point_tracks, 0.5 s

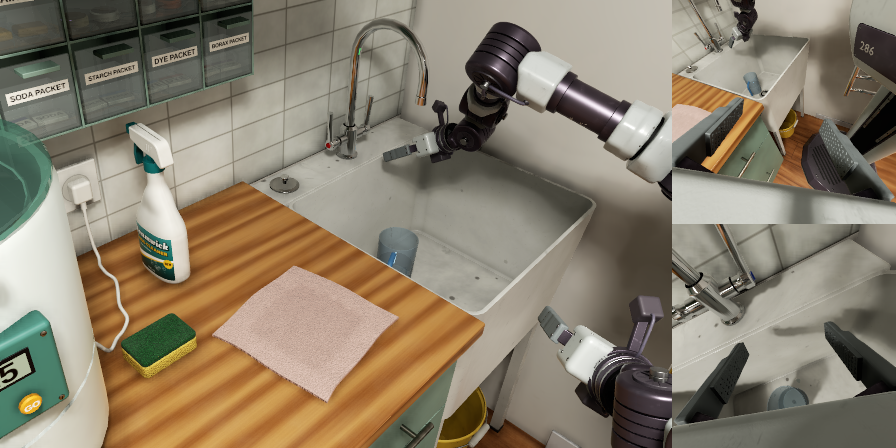R 170 -177 1503, -56 11 82, 79 -25 57, 104. L 317 149 776, 13 -12 98, 84 53 -4, 104. Camera 1048, 7 -82 -58
0: (438.6, 140.3, 1.404)
1: (385.8, 155.7, 1.467)
2: (422.1, 146.6, 1.538)
10: (615.8, 374.7, 0.658)
11: (627.4, 366.7, 0.773)
12: (543.1, 313.7, 0.779)

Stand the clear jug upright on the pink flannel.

0: (427.1, 191.3, 1.369)
1: (381.0, 203.9, 1.460)
2: (426.6, 198.0, 1.502)
10: (615.6, 375.4, 0.657)
11: (627.1, 367.2, 0.773)
12: (542.9, 314.1, 0.778)
